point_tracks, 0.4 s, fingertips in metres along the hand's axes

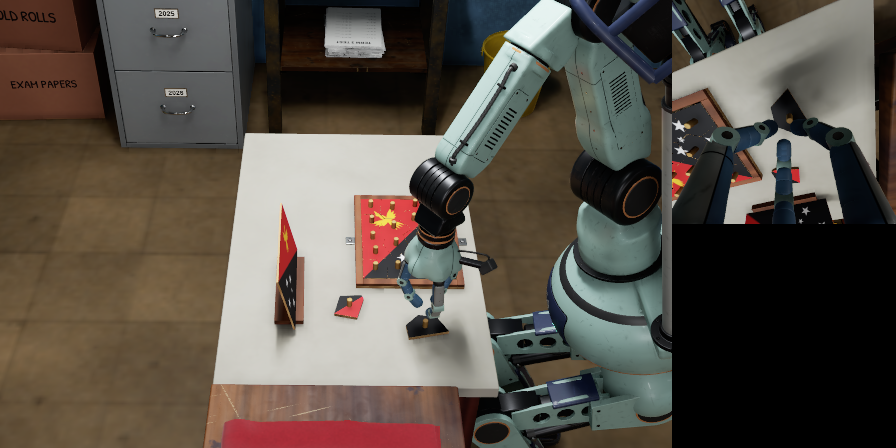R 157 134 1556, -1 75 66, -76 42 -49, 18, tips 0 -17 146, 15 8 147, -15 8 147. Base. Camera 1178, 1 -75 -66
0: (433.1, 250.1, 1.476)
1: (435.1, 296.4, 1.565)
2: (419.3, 306.8, 1.547)
3 thumb: (0.000, -0.017, 0.146)
4 index: (0.015, 0.008, 0.147)
5 middle: (-0.015, 0.008, 0.147)
base: (0.000, 0.000, 0.000)

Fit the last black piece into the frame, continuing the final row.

0: (432.2, 255.2, 1.475)
1: (434.4, 301.8, 1.563)
2: (417.8, 311.8, 1.545)
4 index: (0.015, 0.009, 0.147)
